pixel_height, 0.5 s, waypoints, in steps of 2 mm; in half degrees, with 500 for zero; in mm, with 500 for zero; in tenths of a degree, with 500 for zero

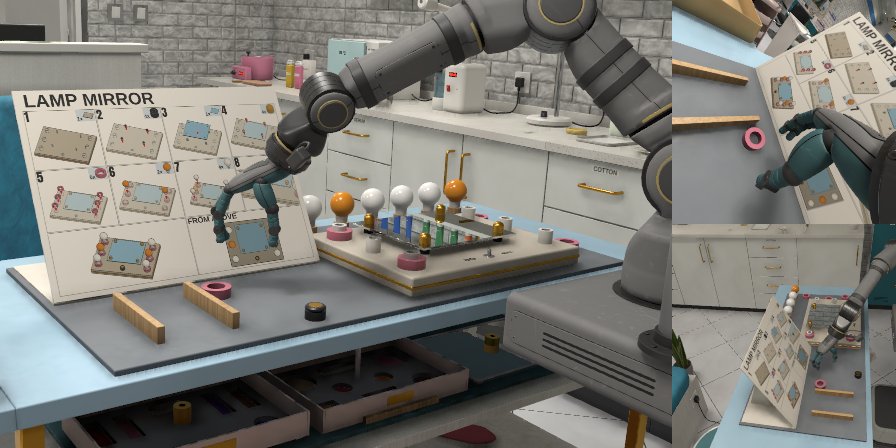R -110 302 1125, 1 100 -2, -95 2 31, 62, tips 13 2 105, 21 76 106, 5 76 105. Base. Camera 1234, 1 24 97, 100 -4 0

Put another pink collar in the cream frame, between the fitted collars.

R215257451501513501501t500499500i500500500m500500500 B500500500
